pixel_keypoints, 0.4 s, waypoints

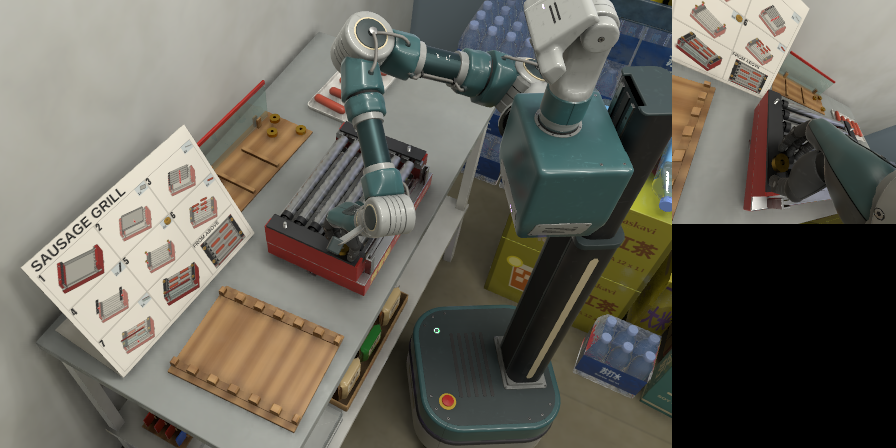R 14 46 1313, -1 62 79, -60 -64 49, 37, tips 15 21 125, 21 72 125, 4 73 125, -13 74 122, -28 75 109. Base. Camera 1196, 1 -61 -79

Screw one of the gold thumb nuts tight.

R506477499519533510491532489t500500500i500500500m500500500r500500500l500500500 B500500500
